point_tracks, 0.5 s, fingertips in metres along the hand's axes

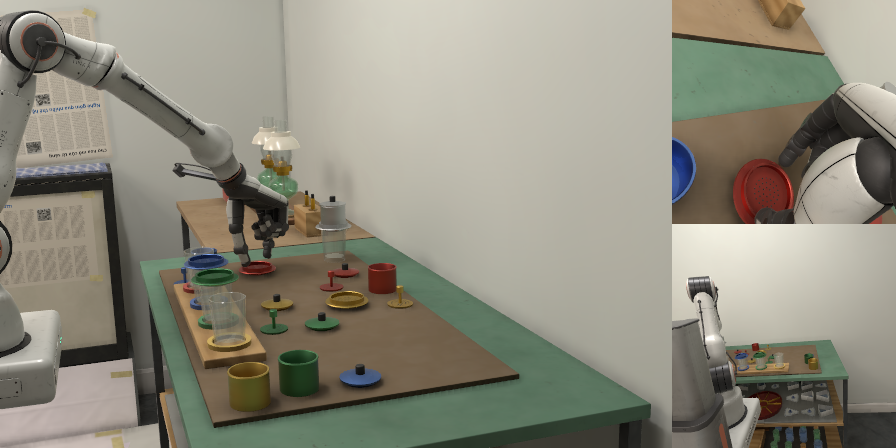R -178 66 1820, 7 98 18, 56 -19 80, 32, tips 21 30 177, 21 104 178, 9 62 105, -14 57 94, -30 55 85. Base. Camera 1270, -3 -98 -21
0: (250.5, 199.7, 1.798)
1: (247.7, 255.2, 1.799)
2: (262.7, 250.0, 1.841)
3 thumb: (0.021, 0.030, 0.177)
4 index: (0.021, 0.104, 0.178)
5 middle: (0.009, 0.062, 0.105)
6 ring: (-0.014, 0.057, 0.094)
7 little: (-0.030, 0.055, 0.085)
base: (0.000, 0.000, 0.000)

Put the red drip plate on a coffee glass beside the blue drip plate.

0: (250.6, 202.7, 1.799)
1: (248.2, 258.2, 1.801)
2: (263.0, 252.8, 1.843)
3 thumb: (0.021, 0.029, 0.177)
4 index: (0.022, 0.104, 0.178)
5 middle: (0.009, 0.062, 0.106)
6 ring: (-0.014, 0.058, 0.093)
